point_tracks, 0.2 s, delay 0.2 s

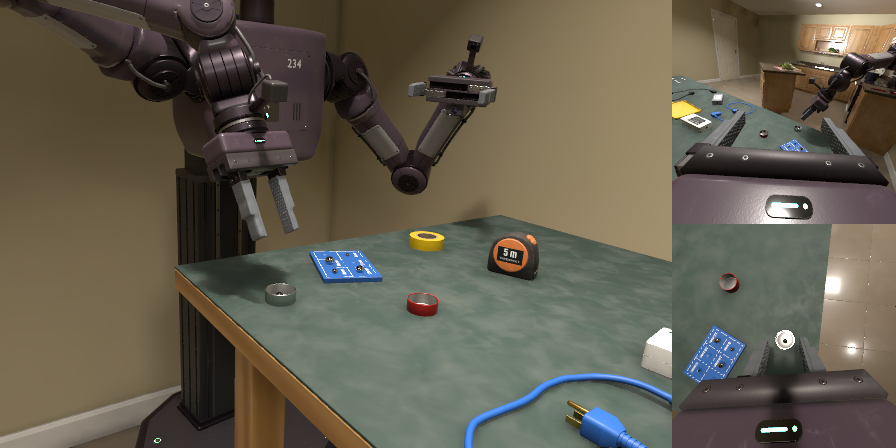R -79 3 657, 31 95 -8, -67 16 -72, 43. L 189 -222 879, -42 28 -86, -90 -20 38, 110. Camera 1135, 6 -96 -26
0: (244.7, 137.4, 0.667)
1: (290.9, 221.4, 0.680)
2: (253.1, 229.4, 0.634)
10: (461.0, 88.9, 0.983)
11: (409.6, 89.3, 0.904)
12: (484.8, 96.9, 0.855)

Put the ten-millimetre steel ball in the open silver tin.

0: (239.0, 114.1, 0.667)
1: (302.0, 195.8, 0.702)
2: (226.4, 208.3, 0.612)
10: (461.1, 89.1, 0.983)
11: (409.7, 89.4, 0.904)
12: (484.9, 97.0, 0.855)
